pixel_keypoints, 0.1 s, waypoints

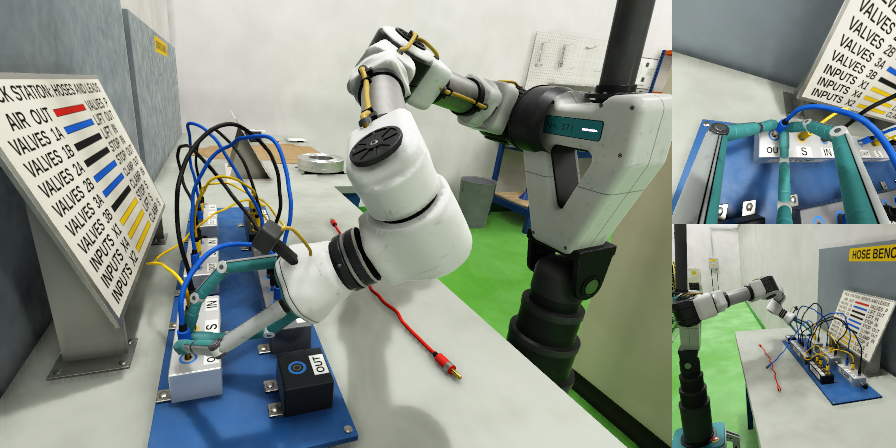R -168 129 427, -86 43 26, 11 -34 93, 8, tips 0 -17 198, 7 4 197, -5 4 197. Base. Camera 354, 6 -94 -35

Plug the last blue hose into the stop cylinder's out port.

R440608500350681497364654506t500532487i491483494m507483494 B500500500
